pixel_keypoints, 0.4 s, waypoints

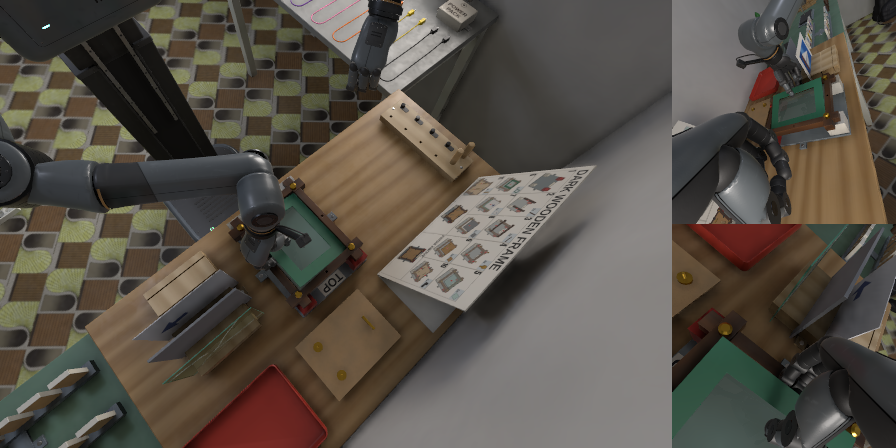R -130 59 734, 28 4 96, -67 72 16, 27, tips 16 25 123, 26 69 125, 6 68 124, -13 40 66. L 52 -306 706, -5 33 94, 28 -90 33, 0, tips 15 -42 106, 24 -51 108, 6 -44 69, -13 -41 62. Base. Camera 805, 4 -34 -94

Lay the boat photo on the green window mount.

R409547494445530494430555495t500500500i500500500m500500500r500500500 L530221500t502500500i500502499m500500500 B500500500
